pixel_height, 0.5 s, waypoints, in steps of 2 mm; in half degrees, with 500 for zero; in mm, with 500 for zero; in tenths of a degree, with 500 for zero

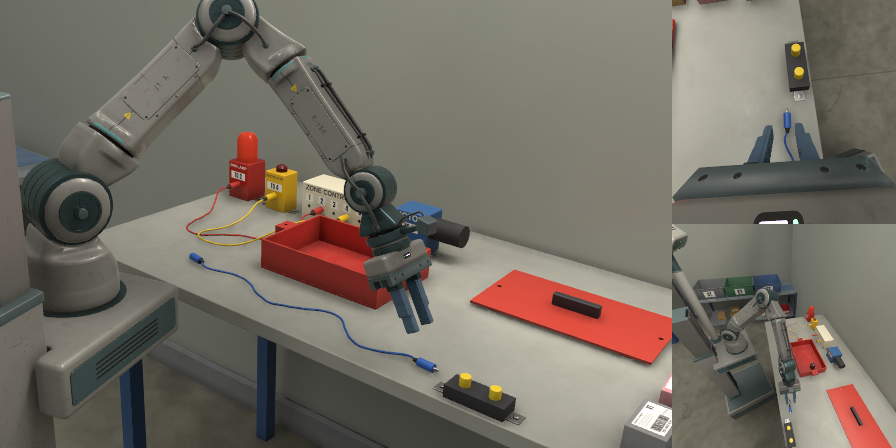R 158 595 1126, 38 87 -31, -62 0 -78, 31. Base. Camera 1470, 2 36 93, 100 -5 0

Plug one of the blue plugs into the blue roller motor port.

R423349416499507500500 B500500500
